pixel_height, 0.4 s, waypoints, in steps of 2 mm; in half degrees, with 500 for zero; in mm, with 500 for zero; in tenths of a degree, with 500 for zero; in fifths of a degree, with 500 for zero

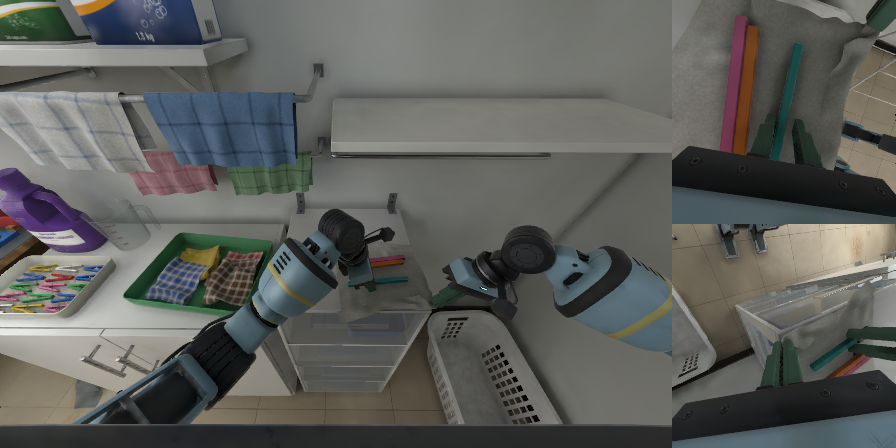R 240 483 259, -44 90 2, -90 -44 2, 2. L 87 501 321, 37 93 4, 10 0 -100, 24. Base. Head 0 43. Camera 1397, 0 68 73, 100 0 0

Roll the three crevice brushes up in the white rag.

R441304456500503503498 L368283447500502500500 B500500500 E499500
